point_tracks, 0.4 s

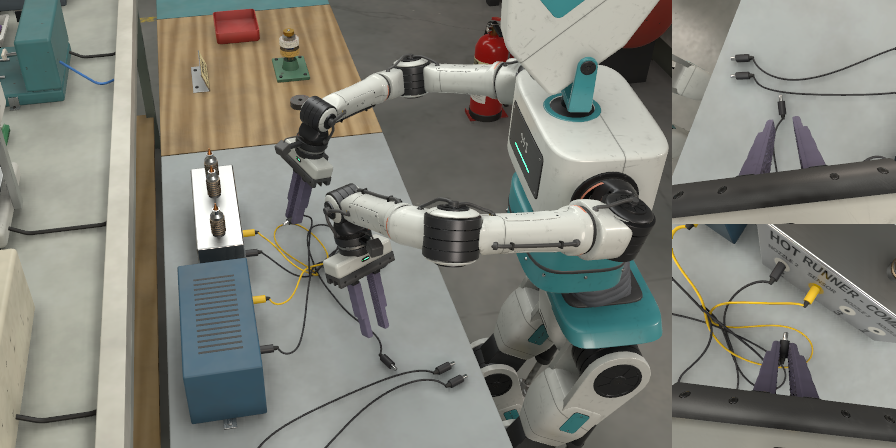R -94 -20 1908, -22 81 55, -56 -56 61, 14. L 74 196 1636, 22 90 37, -79 39 -47, 29. Base. Camera 2052, -1 -78 -62
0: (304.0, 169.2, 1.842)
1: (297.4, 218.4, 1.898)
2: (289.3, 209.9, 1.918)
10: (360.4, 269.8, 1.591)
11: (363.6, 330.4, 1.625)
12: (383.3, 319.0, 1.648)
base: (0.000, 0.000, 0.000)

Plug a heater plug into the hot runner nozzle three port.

0: (282.7, 163.4, 1.893)
1: (268.4, 208.4, 1.951)
2: (267.2, 203.2, 1.966)
10: (360.7, 269.8, 1.592)
11: (364.0, 330.4, 1.625)
12: (383.5, 318.9, 1.649)
